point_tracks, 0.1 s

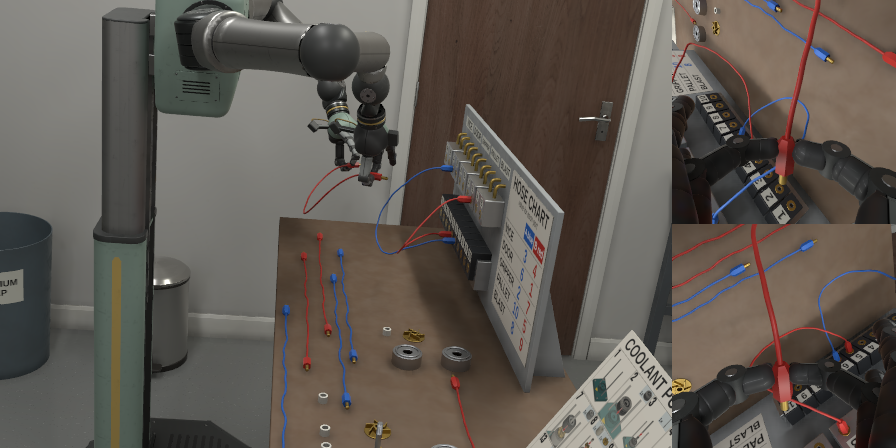R 80 -100 1903, 4 76 65, 33 -62 71, 8, tips 0 -15 128, 23 78 145, 0 10 129, -23 78 145. L 40 -145 2210, 22 91 -34, -38 40 84, 8, tips 0 15 128, 23 -78 145, 0 -11 130, -23 -87 141. Base. Camera 818, 9 -94 -34
0: (370.7, 131.9, 1.825)
1: (369.6, 181.0, 1.893)
2: (373.5, 173.6, 1.913)
3: (0.000, -0.015, 0.128)
4: (0.023, 0.078, 0.145)
5: (0.000, 0.010, 0.129)
6: (-0.023, 0.078, 0.145)
10: (340.2, 124.9, 2.251)
11: (348.7, 168.6, 2.222)
12: (353.0, 163.5, 2.199)
13: (0.000, 0.015, 0.128)
14: (0.023, -0.078, 0.145)
15: (0.000, -0.011, 0.130)
16: (-0.023, -0.087, 0.141)
base: (0.000, 0.000, 0.000)

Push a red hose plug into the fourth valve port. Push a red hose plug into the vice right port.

0: (370.6, 131.8, 1.826)
1: (370.1, 179.9, 1.896)
2: (372.9, 174.5, 1.910)
3: (0.000, 0.001, 0.115)
4: (0.023, 0.077, 0.146)
5: (0.000, -0.011, 0.117)
10: (340.1, 124.8, 2.251)
11: (349.2, 167.8, 2.219)
12: (352.3, 164.2, 2.202)
13: (0.000, -0.001, 0.118)
14: (0.023, -0.079, 0.145)
15: (0.000, 0.013, 0.115)
16: (-0.023, -0.089, 0.140)
base: (0.003, 0.050, -0.003)
